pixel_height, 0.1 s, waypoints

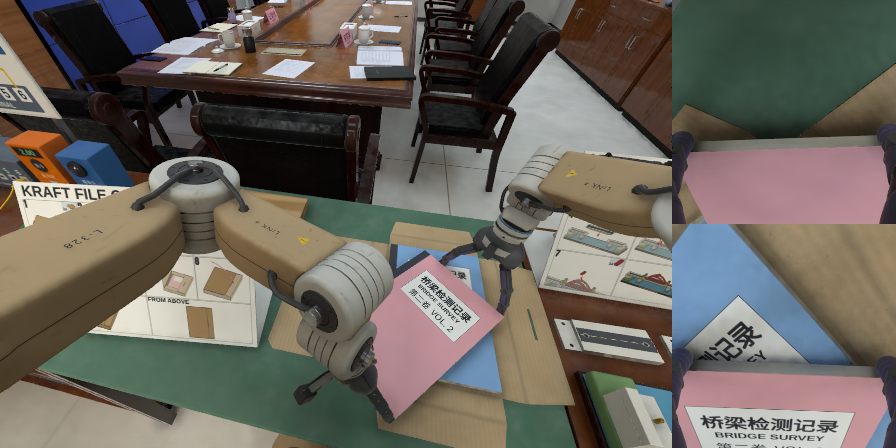R 292 537 334, -18 98 -12, 57 0 -82, 126, tips 0 -74 146, 0 75 146. L 40 536 152, 17 98 11, -57 1 82, 126, tips 0 75 146, 0 -74 147. Base. Head 13 46. Camera 565, 0 72 69, 100 0 0

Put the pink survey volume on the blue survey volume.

R470280031499504502493t500498500i500485505 L356377035501504498500t500494502i500495498 B500499500 E495498
